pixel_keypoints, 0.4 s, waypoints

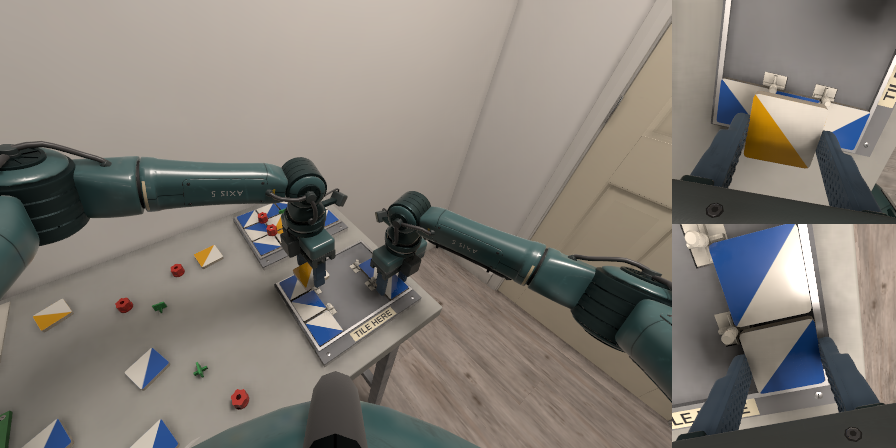R 127 133 655, -1 74 68, 82 -37 42, 55. L -51 91 577, 0 74 67, 57 56 -61, 55. Base. Head 0 42. Camera 571, 0 -74 -67

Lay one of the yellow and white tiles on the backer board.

R563526486541594485570568491 L470501499483582505466551494 B500500500 E500500
